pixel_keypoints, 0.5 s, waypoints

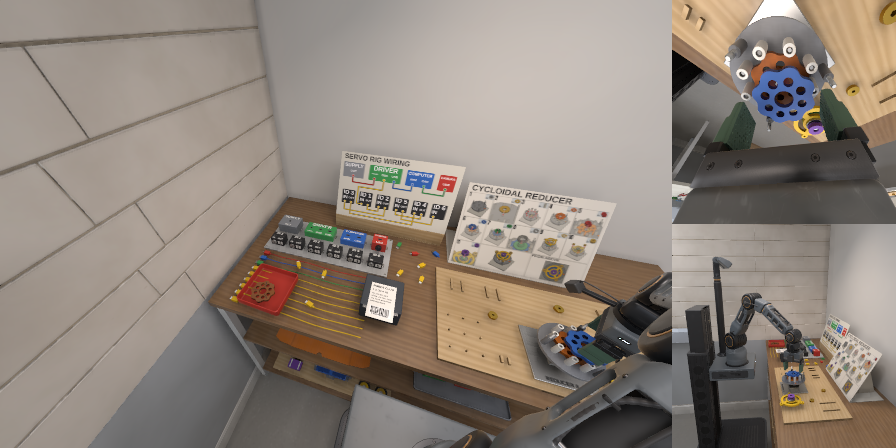R 597 270 532, 1 74 68, 76 -44 47, 81. Base. Head 18 42. Camera 697, 0 -74 -67

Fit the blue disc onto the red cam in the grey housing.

R793644533744702530756657526 B500500500
